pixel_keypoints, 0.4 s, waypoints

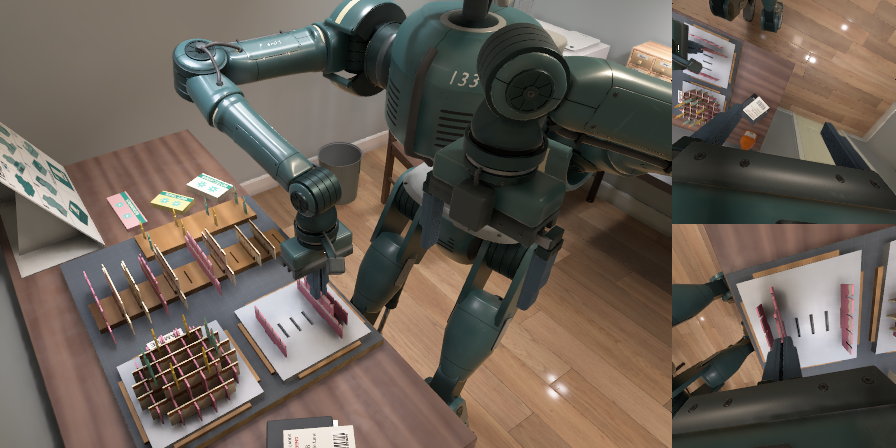R -30 113 935, 0 77 64, -83 36 -43, 2. L 144 41 560, 0 77 64, 69 47 -56, 110. Base. Camera 771, 0 -77 -64

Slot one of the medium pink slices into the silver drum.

R481518500491589504472603496 L661413502 B500500500
